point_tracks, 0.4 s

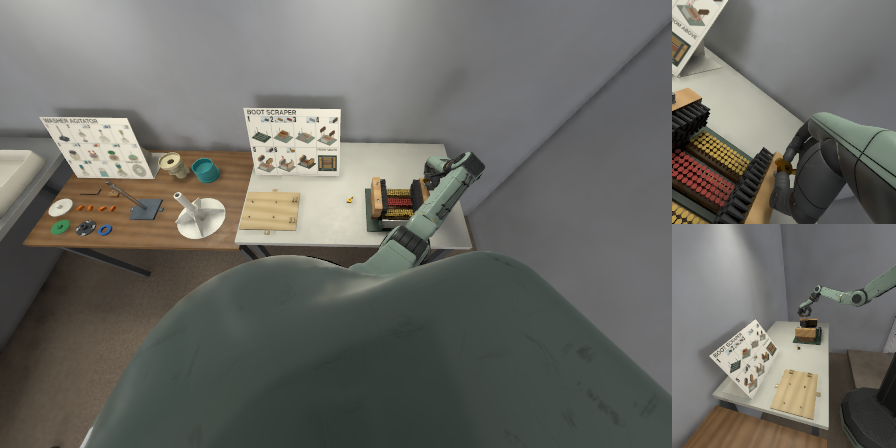R 377 -174 929, 0 46 89, 3 -89 46, 7, tips 22 36 129, 24 73 130, 8 53 80, -13 50 71. Base. Camera 890, 0 -46 -89
0: (437.6, 160.7, 0.822)
1: (426.5, 183.7, 0.922)
2: (425.4, 178.4, 0.935)
3: (0.022, 0.036, 0.129)
4: (0.024, 0.073, 0.130)
5: (0.008, 0.053, 0.080)
6: (-0.013, 0.050, 0.071)
base: (0.000, 0.000, 0.000)

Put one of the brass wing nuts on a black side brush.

0: (436.4, 162.0, 0.830)
1: (424.8, 184.4, 0.931)
2: (425.0, 180.0, 0.942)
3: (0.022, 0.039, 0.128)
4: (0.024, 0.069, 0.129)
6: (-0.013, 0.051, 0.071)
